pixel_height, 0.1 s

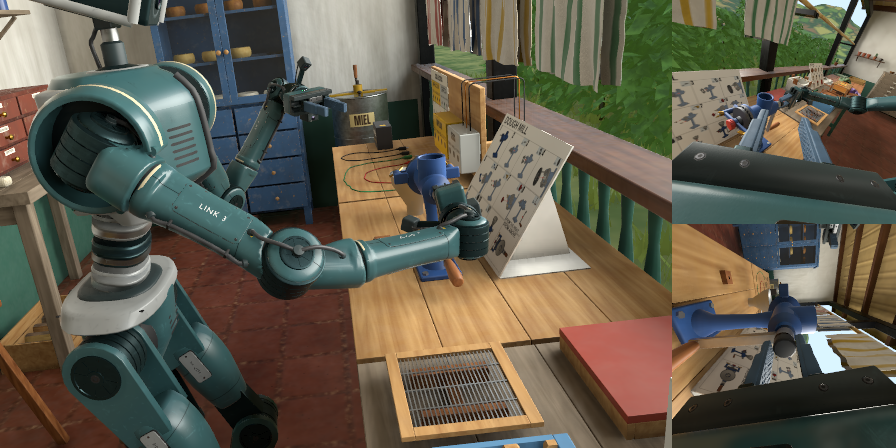R 167 361 1118, -3 1 100, -17 -98 0, 31. L -30 206 1389, 61 14 -78, -79 0 -61, 43. Base. Camera 560, -4 33 94, 99 11 0

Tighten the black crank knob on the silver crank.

R442200197500499500512 L332108354 B500500500
